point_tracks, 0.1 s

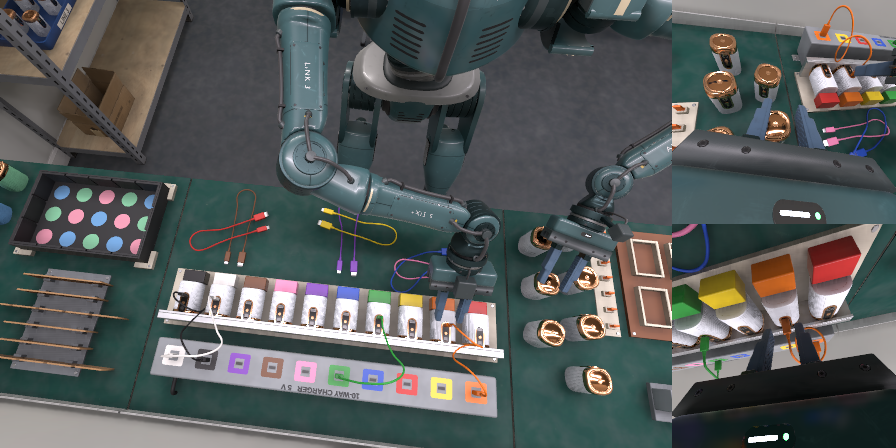R 222 178 713, -7 87 49, 99 10 -5, 30. L 434 113 722, -33 91 25, -92 -37 14, 34. Base. Camera 825, -1 -34 -94
0: (462.8, 263.7, 0.655)
1: (435.4, 312.0, 0.715)
2: (460.9, 314.9, 0.712)
10: (583.3, 225.2, 0.692)
11: (539.7, 274.8, 0.726)
12: (566.7, 285.4, 0.718)
base: (0.000, 0.000, 0.000)

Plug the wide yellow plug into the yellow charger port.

0: (468.1, 244.5, 0.632)
1: (438.5, 296.0, 0.692)
2: (464.7, 298.9, 0.691)
10: (581.6, 225.0, 0.692)
11: (538.2, 274.7, 0.725)
12: (565.2, 285.2, 0.718)
